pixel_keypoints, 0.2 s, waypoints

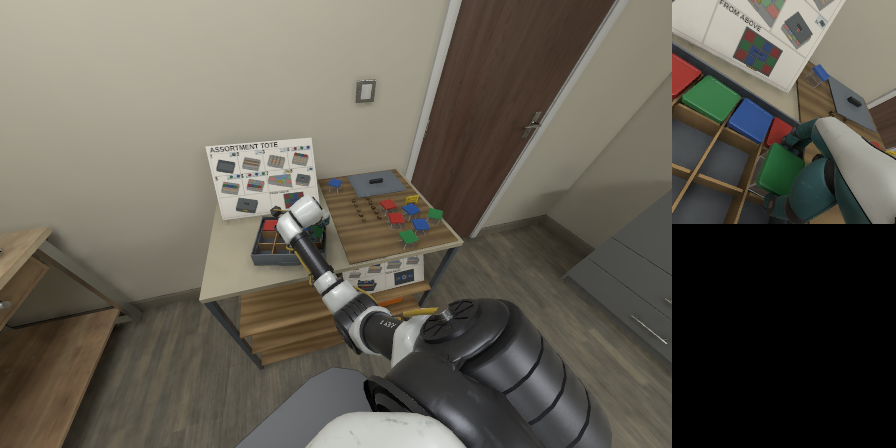R -77 31 823, 2 72 69, 11 -69 72, 47, tips 14 15 124, 24 77 126, 6 78 125, -10 40 63, -22 39 57. Base. Head -40 43. Camera 661, 1 -72 -69

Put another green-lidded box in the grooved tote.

R475474500477523495480500504t500496501i500503501m500504500r500500500l500500500 B500500500
